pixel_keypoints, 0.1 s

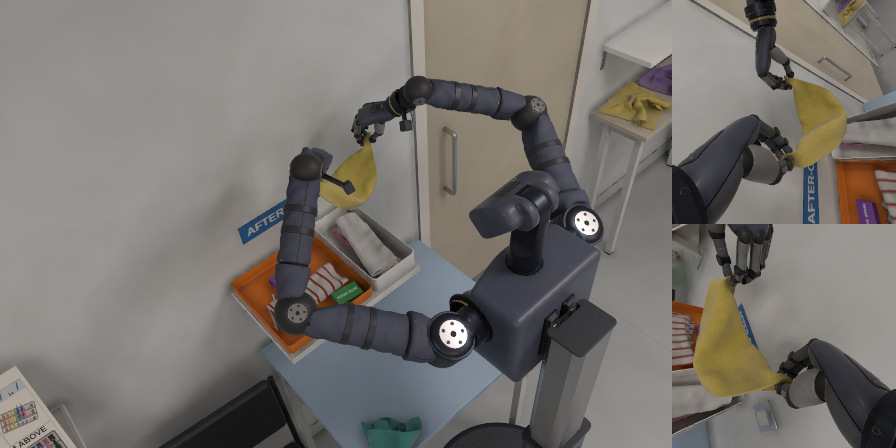R 83 -226 1693, -8 56 82, -99 -16 2, 0, tips 16 42 123, 21 57 125, 4 55 125, -13 52 121, -27 54 110. L -50 -112 1578, -19 44 88, -36 80 -47, 0, tips 18 -42 122, 21 -58 125, 5 -56 125, -12 -53 122, -27 -55 109. Base. Camera 1763, -13 -69 -71

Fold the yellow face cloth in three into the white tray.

R533330488533371493526370493t500506498i500495499m500499499r500501500l500501500 L489406505479443507481438504t499495498i499504499m500501500r500500500l500500500 B500500500
